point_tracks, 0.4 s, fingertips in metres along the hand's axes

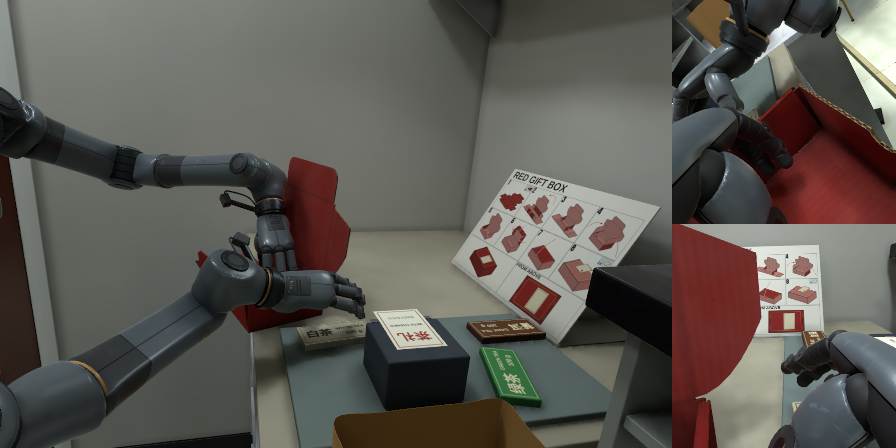R -18 143 788, 24 51 83, 97 -21 -15, 96, tips 29 -11 122, 29 106 123, 6 107 125, -18 107 121. L -136 118 876, -4 97 23, -37 -23 90, 60, tips 17 -9 124, 27 -83 124, 6 -88 125, -16 -86 121. Base. Camera 1275, 5 -96 -27
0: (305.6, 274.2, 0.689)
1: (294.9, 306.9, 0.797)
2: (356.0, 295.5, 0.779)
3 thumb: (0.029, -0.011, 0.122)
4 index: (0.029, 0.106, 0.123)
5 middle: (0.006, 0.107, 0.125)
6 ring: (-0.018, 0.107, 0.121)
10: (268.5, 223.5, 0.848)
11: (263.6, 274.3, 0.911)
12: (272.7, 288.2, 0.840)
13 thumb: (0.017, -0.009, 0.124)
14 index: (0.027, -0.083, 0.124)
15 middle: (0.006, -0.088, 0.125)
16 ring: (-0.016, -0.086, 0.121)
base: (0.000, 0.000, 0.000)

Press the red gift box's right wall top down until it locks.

0: (319.8, 269.5, 0.688)
1: (295.4, 300.1, 0.793)
2: (357.8, 290.5, 0.793)
3 thumb: (0.017, -0.013, 0.122)
4 index: (0.029, 0.106, 0.124)
6 ring: (-0.018, 0.108, 0.121)
10: (268.5, 204.4, 0.817)
11: (260.4, 257.3, 0.881)
12: (275.6, 270.7, 0.817)
14 index: (0.027, -0.084, 0.124)
15 middle: (0.006, -0.085, 0.125)
16 ring: (-0.016, -0.085, 0.121)
